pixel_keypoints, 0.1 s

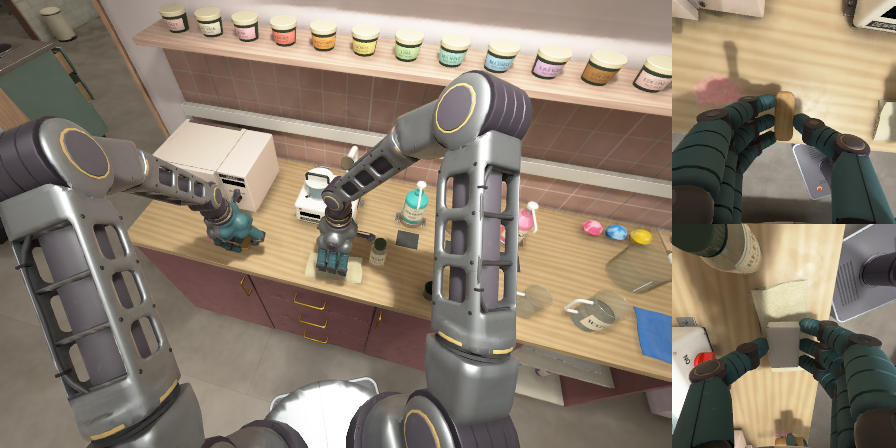R 5 123 1123, -1 60 80, -27 77 -58, 50, tips 0 -40 231, 37 37 235, 0 38 234, -37 39 234. L -344 62 1159, 7 40 92, 99 10 -12, 28, tips 0 29 232, 37 -25 235, 0 -27 235, -37 -25 234. Camera 1056, 0 -60 -80

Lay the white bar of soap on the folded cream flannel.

R509524502510542498507561505t500512497i500493498m500492498r500494498 L404508495420527496411525494t500485494i500508498m500508498r500507498
